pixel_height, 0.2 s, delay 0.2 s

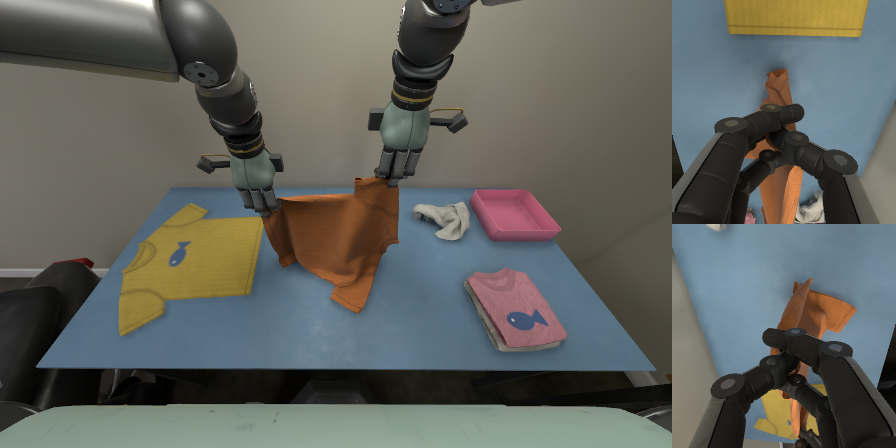R 109 276 376, -1 99 12, 0 12 -99, 0, tips 0 5 139, 23 -8 140, 0 17 149, -23 -9 140. L -152 349 364, 0 100 10, 0 -10 100, 0, tips 0 -4 140, 23 7 140, 0 -16 149, -23 6 141. Base. Head 0 49. Camera 602, 0 75 66, 100 0 0

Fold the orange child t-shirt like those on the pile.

R383176286505500500500t500514490i500500500m500473489r500500500 L274204215504500500500t500485490i500500500m500525490r500502499 B500500500 E501500
